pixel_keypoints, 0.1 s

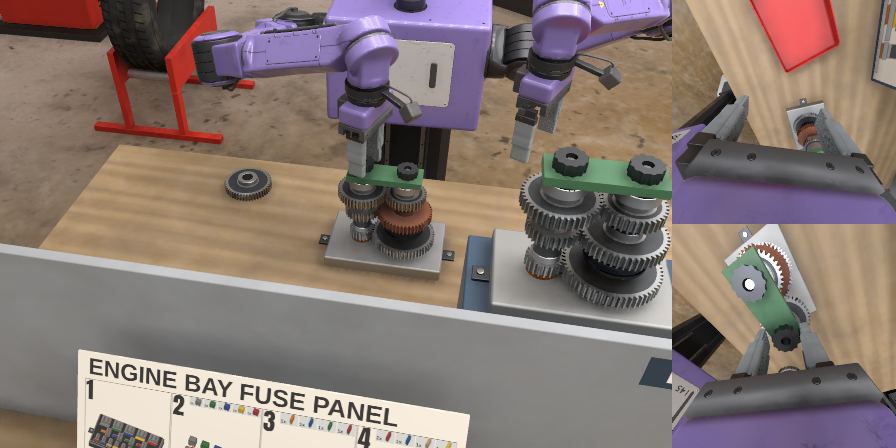R 49 -107 1131, 1 75 66, -52 57 -64, 44. L 322 -139 1085, 1 75 66, -60 53 -60, 94. Base. Camera 1662, -1 -75 -66

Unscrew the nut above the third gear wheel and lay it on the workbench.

R529312500544398491511412509 L710272500 B500500500
